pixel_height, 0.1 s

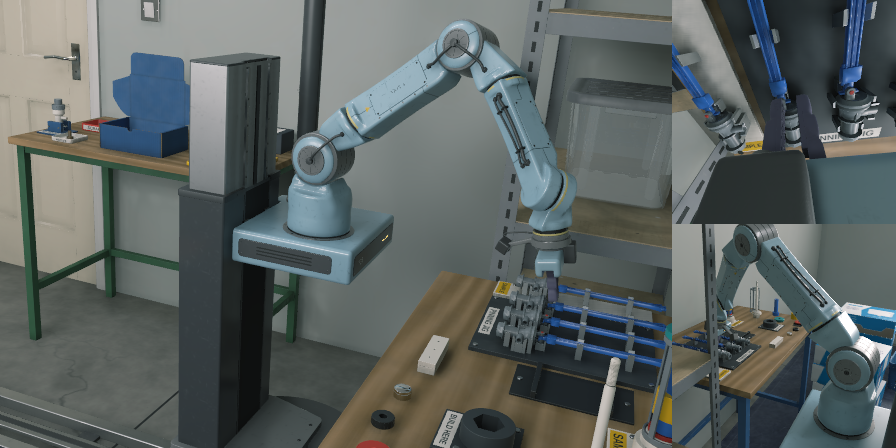R 444 514 1242, 19 98 -7, -36 0 -93, 13. Base. Camera 566, 2 31 95, 100 -7 0

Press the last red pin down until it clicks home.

R552295043 B500500500
